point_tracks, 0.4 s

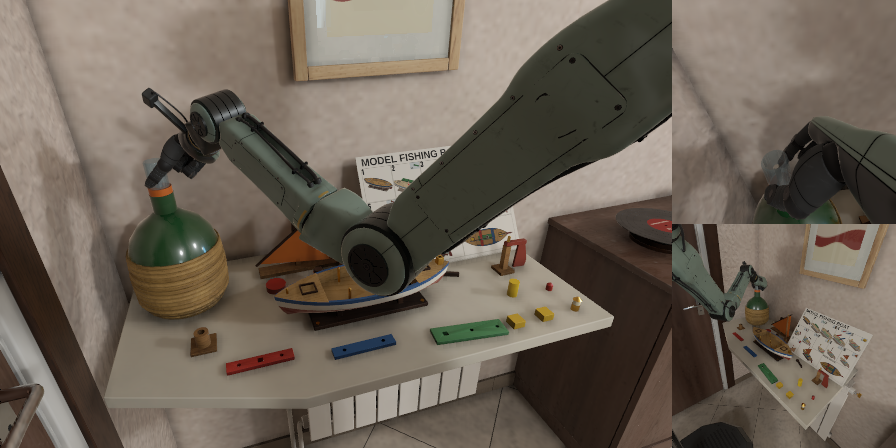R -357 -96 808, -70 63 35, 2 -47 88, 19, tips 25 29 148, 25 80 150, 8 54 76, -14 51 68. Camera 569, -3 -89 -46
0: (193.8, 134.7, 0.767)
1: (155.9, 179.6, 0.791)
2: (163.7, 172.6, 0.825)
3: (0.025, 0.029, 0.148)
4: (0.025, 0.080, 0.150)
5: (0.008, 0.054, 0.076)
6: (-0.014, 0.051, 0.068)

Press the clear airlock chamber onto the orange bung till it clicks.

0: (193.6, 144.4, 0.777)
1: (158.6, 187.9, 0.808)
2: (163.3, 183.5, 0.829)
3: (0.023, 0.063, 0.137)
4: (0.026, 0.047, 0.138)
5: (0.008, 0.053, 0.076)
